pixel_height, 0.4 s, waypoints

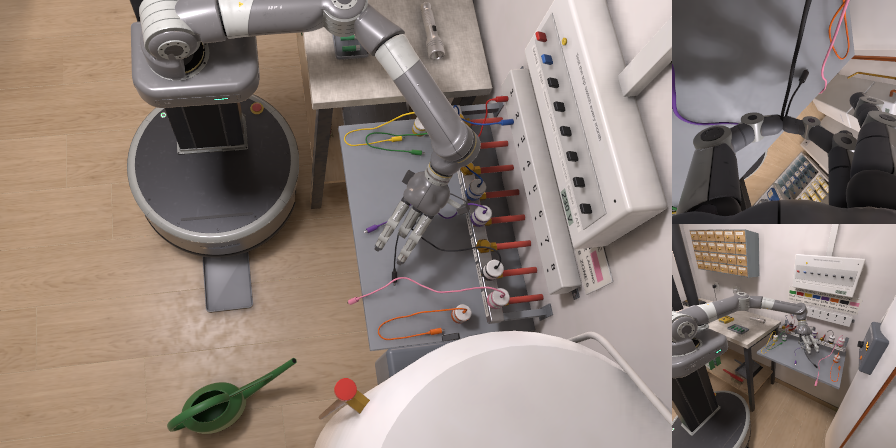R 265 1505 486, -27 86 -44, -47 -52 -72, 0, tips 0 -13 158, 30 94 176, 0 6 160, -30 95 176. Base. Camera 1597, 6 95 31, 100 -6 0

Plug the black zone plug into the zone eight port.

R408232074499493480500t500506497i500500500m500490494r500500500
